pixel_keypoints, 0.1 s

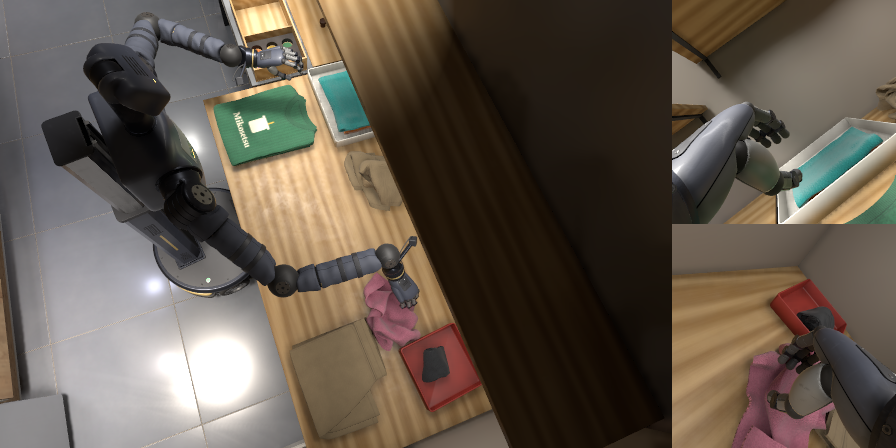R 223 223 1316, -5 34 94, 69 69 -22, 38, tips 15 20 124, 21 74 125, 4 74 125, -13 74 122, -27 76 109. L -151 -539 1418, 65 23 72, -76 23 61, 45, tips 15 -17 125, 21 -77 125, 4 -77 125, -13 -78 122, -28 -80 109. Base. Camera 2136, 7 -31 -95

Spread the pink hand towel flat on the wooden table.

R578590499561590500577611499t500495500i500505500m500505500r500505500l500505500 L432249500450282502465268498t500500500i500500500m500500500r500500500l500500500 B500500500
